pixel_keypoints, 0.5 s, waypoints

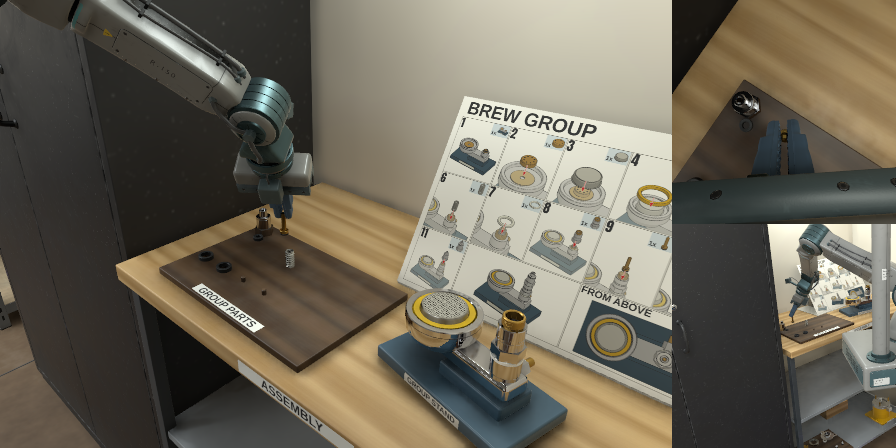R -87 -24 903, 6 55 83, 99 5 -10, 6. Camera 468, 0 -89 -45

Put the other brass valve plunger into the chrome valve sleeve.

R491406290503496309516500301
